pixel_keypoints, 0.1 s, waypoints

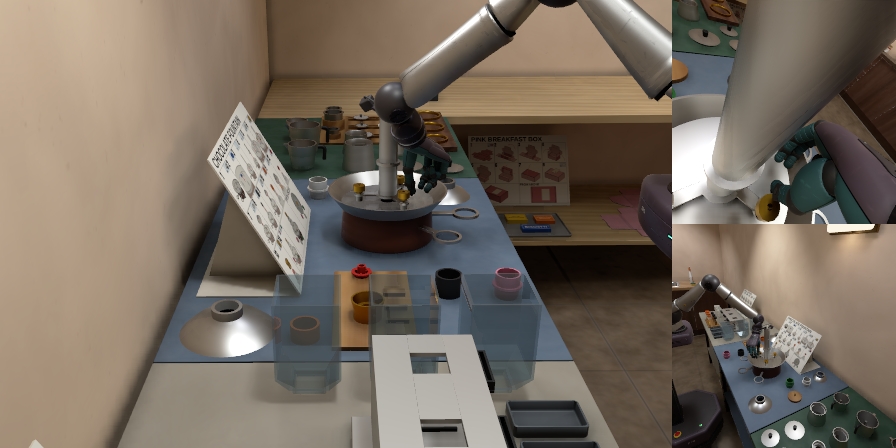R 169 -76 1509, -8 87 48, 77 -25 59, 21, tips 14 31 124, 24 67 125, 7 68 125, -10 40 66, -22 39 60. Base. Camera 642, -1 -92 -39

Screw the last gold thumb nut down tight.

R590366491573451489590442493t499490501i500500500m500500500r500500499l500500499 B500500500
